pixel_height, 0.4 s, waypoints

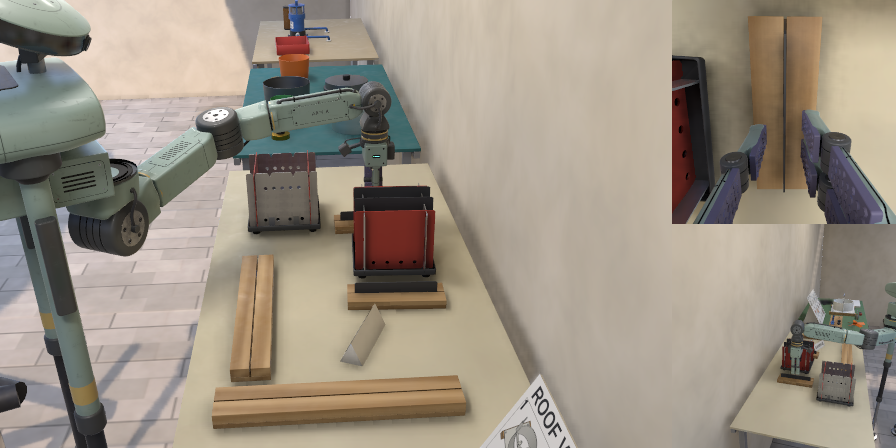R 80 722 1601, 0 100 0, -6 0 100, 30. Base. Camera 805, -1 45 90, 100 2 0

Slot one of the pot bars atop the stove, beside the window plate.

R374204058
